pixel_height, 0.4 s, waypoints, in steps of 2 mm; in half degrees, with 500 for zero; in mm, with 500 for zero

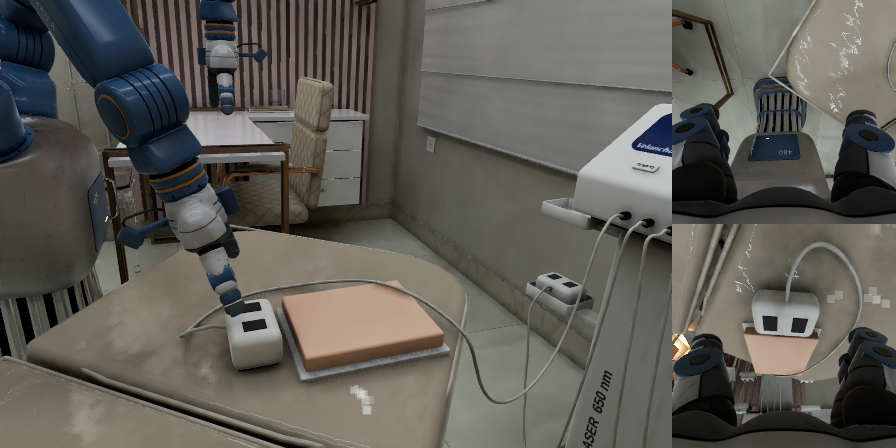R -133 259 525, 31 94 12, -32 -1 95, 115, tips 0 -72 116, 15 70 117, -15 70 117. L -227 93 976, 0 100 0, 30 0 -95, 115, tips 0 72 116, 15 -71 117, -15 -71 117. Camera 1061, 1 34 94, 100 -3 0

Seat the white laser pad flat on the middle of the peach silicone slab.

R250316365504502498500 L223100484
